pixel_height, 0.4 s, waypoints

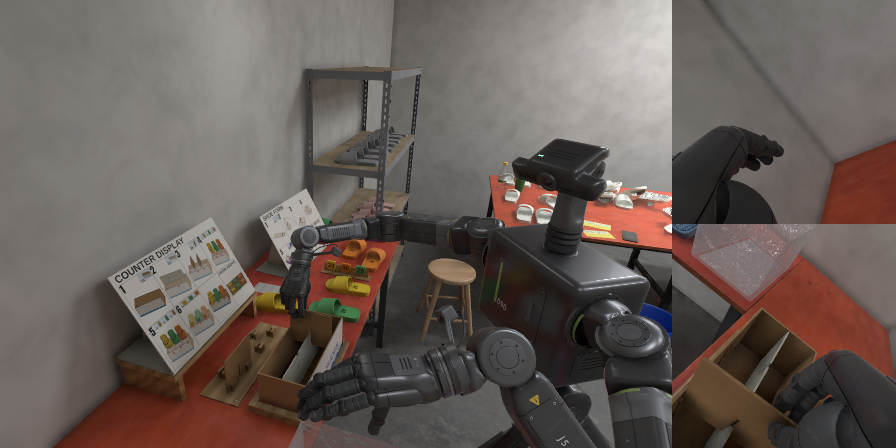R -89 686 923, 4 100 -2, -25 -1 -97, 0, tips 16 42 123, 21 55 124, 3 54 122, -10 40 66, -21 39 59. L 14 441 375, -57 82 -5, 82 57 7, 96, tips 15 12 123, 21 -106 124, 4 -106 125, -13 -107 122, -28 -104 102. Base. Camera 867, 1 40 92, 100 -2 0

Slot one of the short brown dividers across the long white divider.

R301315170t502515494i499492497m501494497r500500500l500500501 L340411426500500500500 B500500500
